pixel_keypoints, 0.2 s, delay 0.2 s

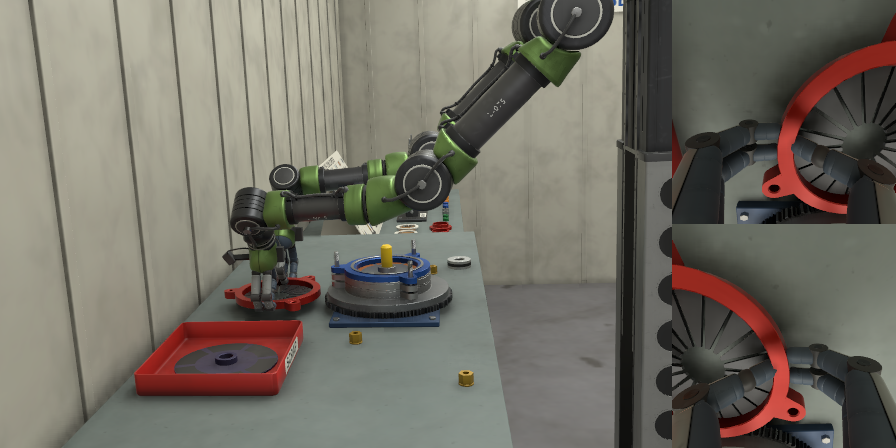R -115 139 1797, 5 99 16, 14 -17 98, 8, tips 0 -15 128, 12 10 130, -12 10 130. L -141 176 1627, 6 97 24, 14 -25 96, 8, tips 0 14 128, 12 -10 130, -12 -11 130. Base. Camera 519, -6 -98 -20

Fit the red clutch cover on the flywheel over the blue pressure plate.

R444455490447533491449531487t500520486i500484490m500484490 L425478488431559487429564491t500480486i500516489m500517490
